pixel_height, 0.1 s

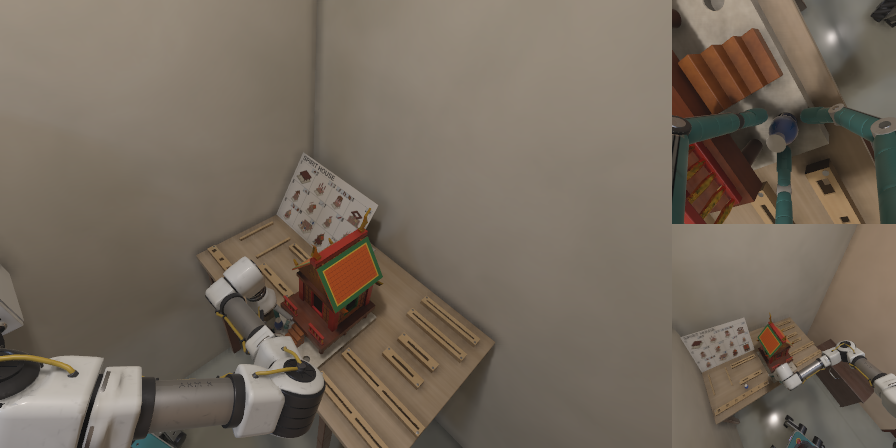R -118 994 562, 23 97 9, -93 19 32, 38, tips 0 -25 200, 22 13 200, -22 13 200. Base. Camera 1037, 5 69 72, 100 -7 0

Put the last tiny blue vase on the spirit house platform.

R277320062t500500500i500500500m500500500 B500500500
